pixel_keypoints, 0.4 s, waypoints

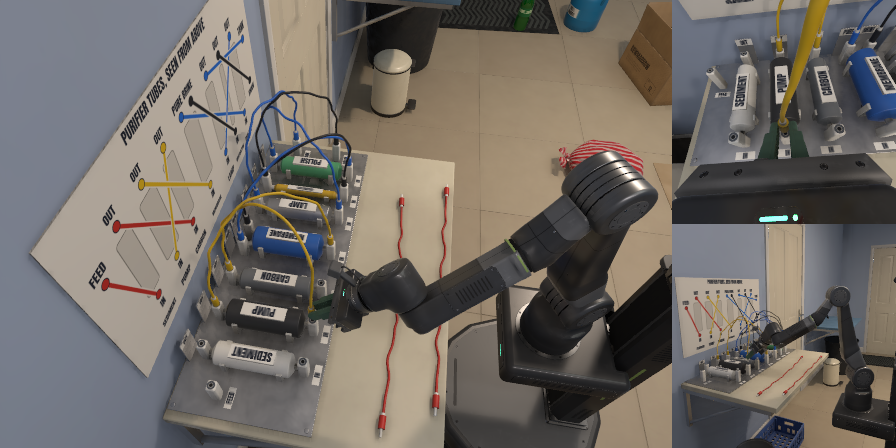R -41 182 971, -69 33 64, 18 -78 60, 14. Base. Camera 999, 0 -61 -79

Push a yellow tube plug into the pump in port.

R521615517479638519481626510
